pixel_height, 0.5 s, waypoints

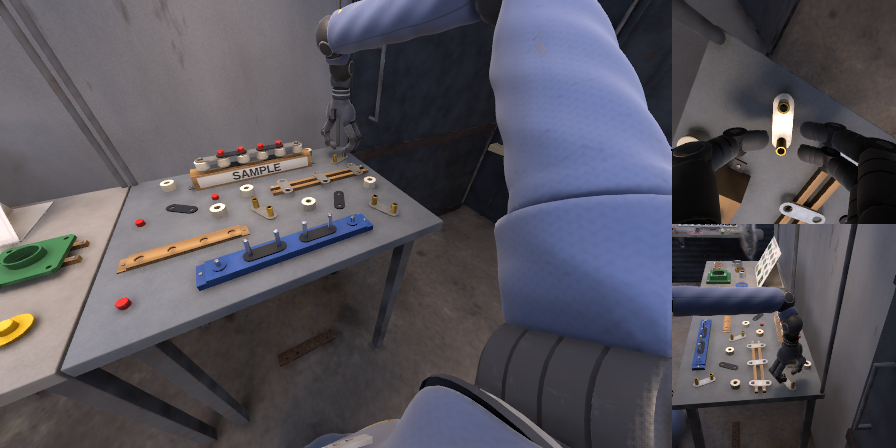R 14 338 855, -1 100 -1, 80 1 -59, 34, tips 0 -29 159, 15 28 160, -15 28 160. Base. Camera 383, 0 64 77, 100 0 0

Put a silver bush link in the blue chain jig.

R338158004501500499501t500500500i500500501m500500500 B500500500
